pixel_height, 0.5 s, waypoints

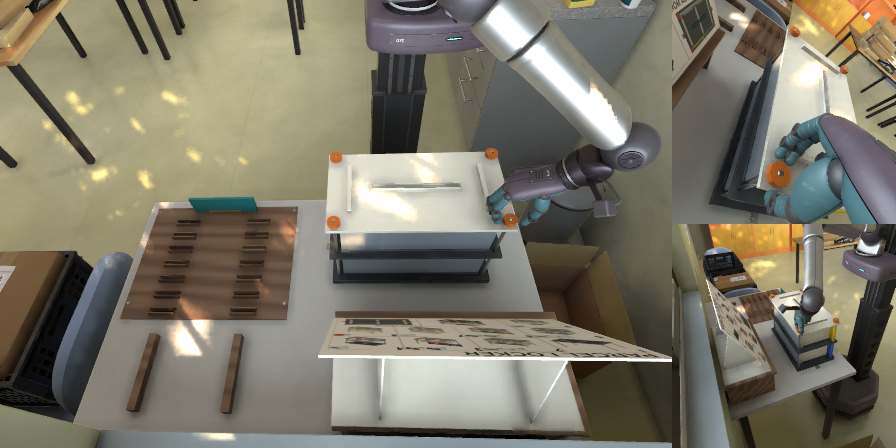R 317 662 464, -1 100 0, -96 -1 27, 35, tips 15 21 124, 23 71 125, 6 72 126, -10 40 66, -21 39 60. Base. Camera 917, -5 82 57, 100 6 0

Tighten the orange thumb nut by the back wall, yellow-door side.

R509218253500499499500t500499500i500500500m500501500r500500500l500501499 B500500500
